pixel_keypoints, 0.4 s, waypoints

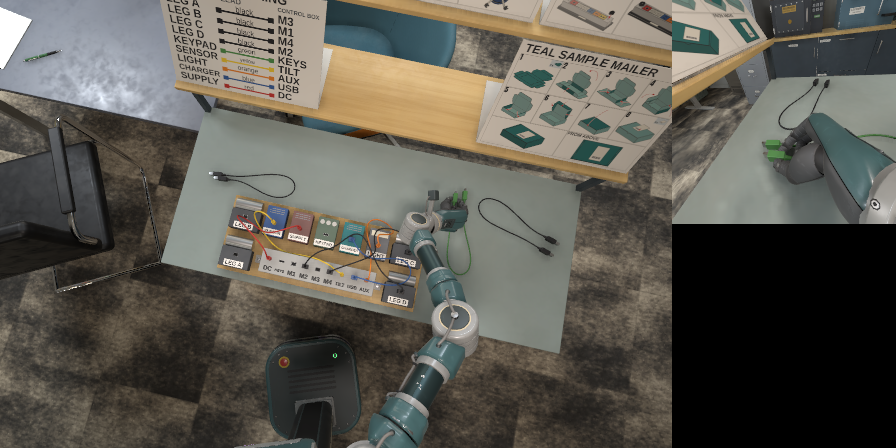R 360 -70 1290, 24 -52 82, 95 29 -9, 0, tips 15 36 124, 16 57 125, 6 44 68, -9 40 59, -21 40 53. Base. Camera 2155, -1 -16 -99

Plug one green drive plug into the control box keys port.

R617494493615462494621465494t502520492i504479491m500500496r499501498l500501498
